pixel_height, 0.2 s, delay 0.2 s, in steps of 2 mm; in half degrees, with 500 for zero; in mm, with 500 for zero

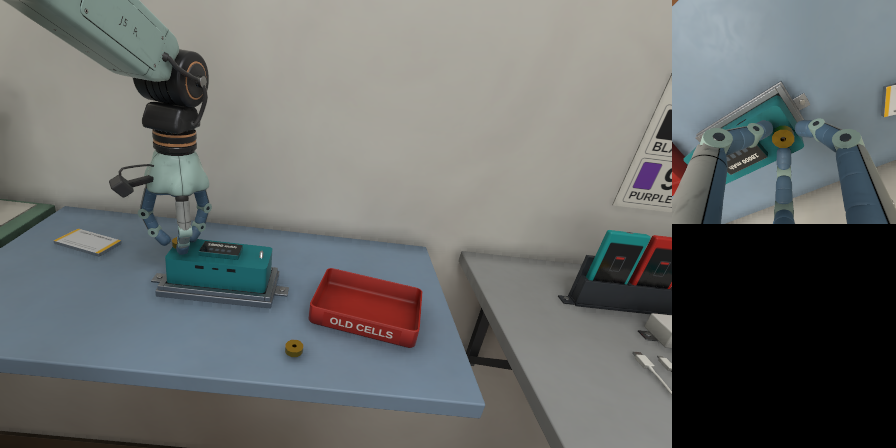R -213 342 589, 0 100 0, -47 -1 88, 31, tips 0 -23 146, 20 12 146, -20 12 146. Camera 1275, 5 44 90, 99 -12 0

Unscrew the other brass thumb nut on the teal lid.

R180238466500612500501t500501500i500500500m500500500
